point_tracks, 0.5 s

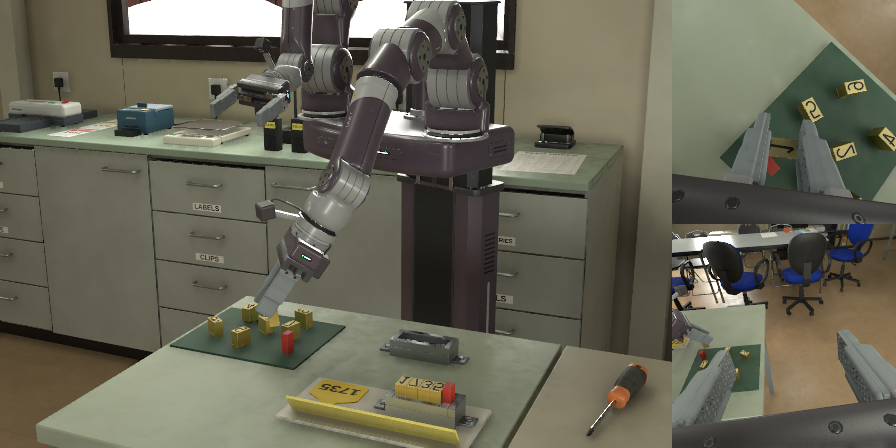R -188 -214 1747, -46 51 -73, -89 -23 40, 94. L -110 124 1419, -55 82 18, -14 -30 94, 27. Base. Camera 578, -1 -96 -26
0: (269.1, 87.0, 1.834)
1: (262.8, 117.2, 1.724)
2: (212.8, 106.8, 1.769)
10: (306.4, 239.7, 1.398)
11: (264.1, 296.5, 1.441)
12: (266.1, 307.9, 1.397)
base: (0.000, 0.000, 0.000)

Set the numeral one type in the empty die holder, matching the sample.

0: (269.1, 87.0, 1.834)
1: (262.9, 117.3, 1.724)
2: (212.8, 106.7, 1.769)
10: (316.7, 232.4, 1.410)
11: (279.0, 297.7, 1.427)
12: (284.9, 302.8, 1.410)
